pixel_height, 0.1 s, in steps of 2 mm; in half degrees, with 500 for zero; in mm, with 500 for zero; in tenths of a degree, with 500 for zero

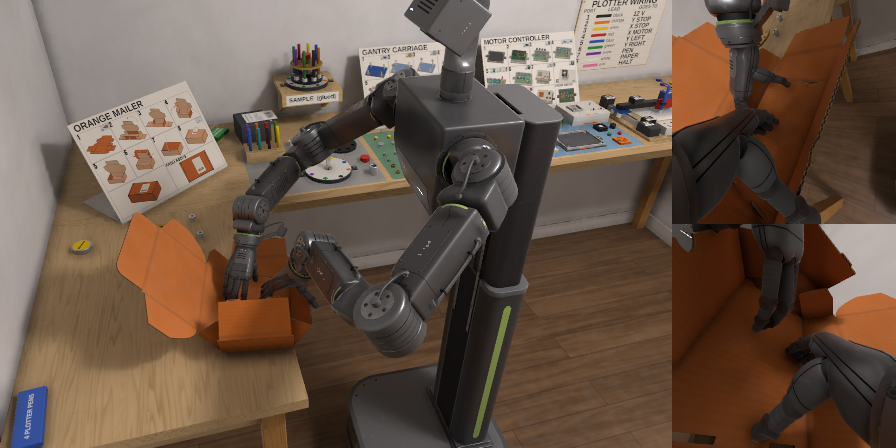R -205 908 1002, -1 100 -2, -20 -2 -98, 81, tips 13 -14 102, 18 92 103, 1 96 103, -10 93 100, -24 91 84. L -94 879 940, 14 99 -6, 89 -15 -44, 81, tips 14 22 97, 18 -101 97, 3 -101 99, -10 -101 96, -23 -97 78. Base. Camera 1769, 0 57 82, 100 -1 0

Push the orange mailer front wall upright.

R248294427502500499500t499502501i500500500m503493502r500500500l500500500 L285302447500512500500t498500500i500500500m500501500r500500500l500499499 B500500500
